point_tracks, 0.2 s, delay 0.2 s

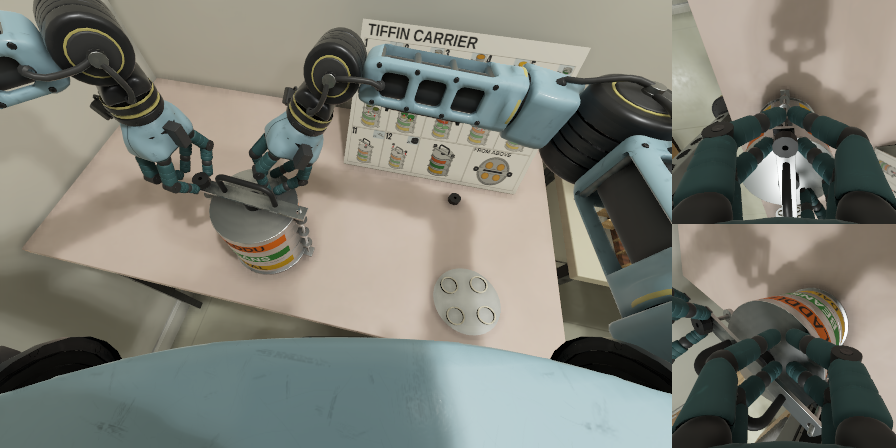R -111 -77 489, -51 50 70, 83 6 56, 3, tips 19 -10 131, 19 9 131, -19 10 131, -19 -10 132. L -244 -81 471, 0 46 89, 37 -82 43, 0, tips 19 11 127, 19 -6 126, -19 -17 131, -19 20 131. Base. Head 0 63. Camera 575, 0 -45 -89
0: (300.0, 127.7, 0.405)
1: (264.3, 177.4, 0.483)
2: (277.2, 179.4, 0.496)
3: (0.019, -0.010, 0.131)
4: (0.019, 0.009, 0.131)
5: (-0.019, 0.010, 0.131)
6: (-0.019, -0.010, 0.132)
10: (146.6, 117.9, 0.364)
11: (192.6, 170.2, 0.475)
12: (185.5, 179.2, 0.467)
13: (0.019, 0.011, 0.127)
14: (0.019, -0.006, 0.126)
15: (-0.019, -0.017, 0.131)
16: (-0.019, 0.020, 0.131)
base: (0.000, 0.000, 0.000)
head: (0.000, 1.098)

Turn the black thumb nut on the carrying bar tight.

0: (300.0, 131.0, 0.411)
1: (261.5, 179.3, 0.486)
2: (281.2, 182.2, 0.506)
4: (0.019, 0.022, 0.135)
5: (-0.019, 0.025, 0.136)
6: (-0.019, -0.010, 0.131)
10: (155.6, 112.1, 0.369)
11: (201.7, 167.2, 0.478)
12: (189.9, 171.4, 0.474)
13: (0.019, -0.004, 0.118)
14: (0.019, 0.016, 0.111)
15: (-0.019, 0.022, 0.105)
16: (-0.019, -0.022, 0.105)
head: (-0.001, 1.095)
